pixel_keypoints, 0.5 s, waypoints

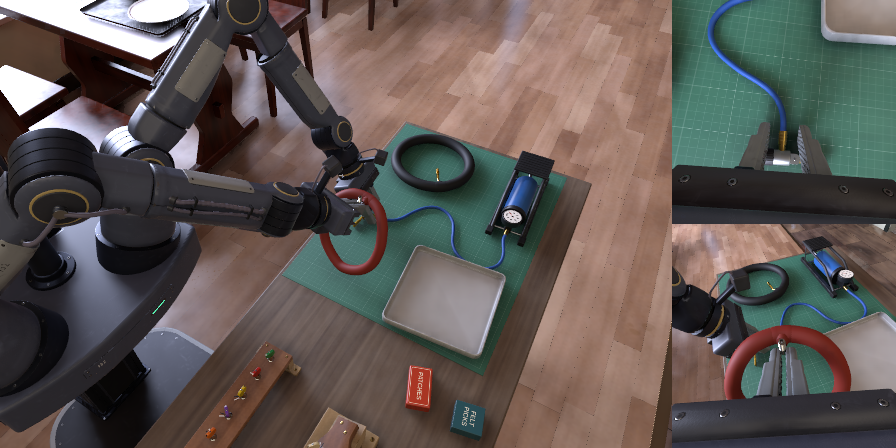R 39 -32 972, 59 -4 81, 70 53 -48, 5. L 90 -24 1179, 44 76 48, -48 65 -59, 31. Camera 875, -1 -67 -74

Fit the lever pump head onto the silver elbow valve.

R481475500516470499523478501 L515422500535488507540478493
